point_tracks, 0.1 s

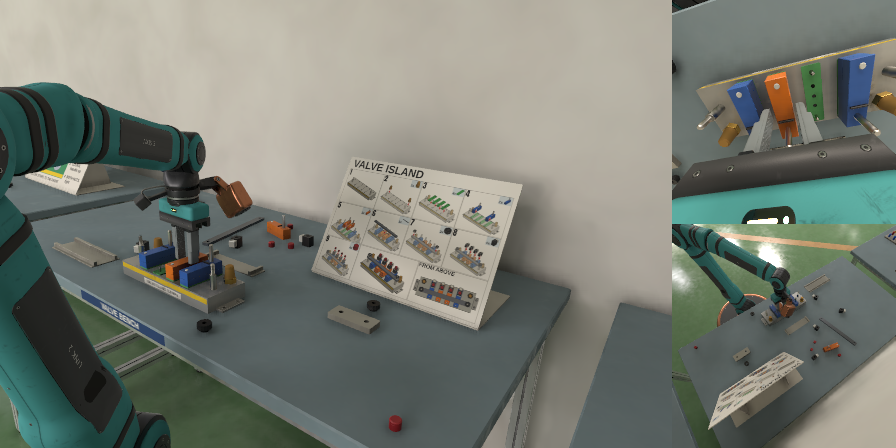R -323 67 1023, -4 95 31, -81 -21 55, 33. Camera 469, 4 -95 -31
0: (182.4, 200.7, 0.986)
1: (193.8, 257.2, 1.008)
2: (178.2, 251.2, 1.038)

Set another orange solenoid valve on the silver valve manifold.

0: (183.0, 179.5, 0.977)
1: (194.7, 237.0, 1.000)
2: (178.6, 231.4, 1.029)
